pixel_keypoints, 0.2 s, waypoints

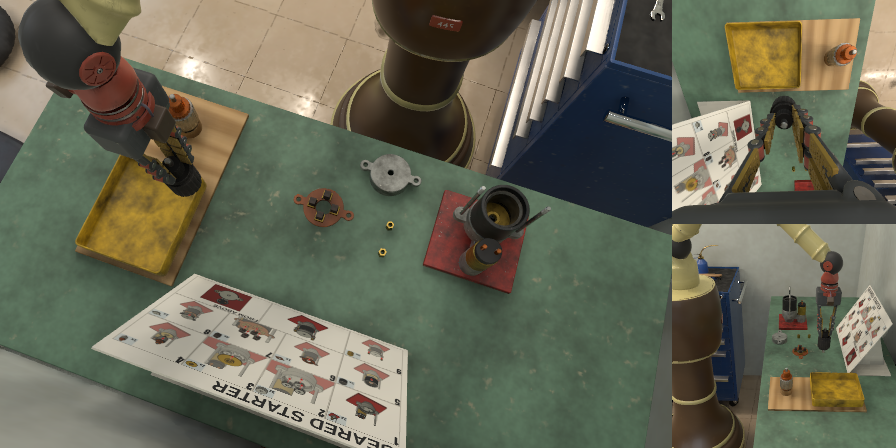R -244 -89 707, -1 28 96, 32 -91 26, 27. Base. Camera 1741, 1 -28 -96

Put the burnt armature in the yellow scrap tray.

R265352516298418518304400509 B500500500
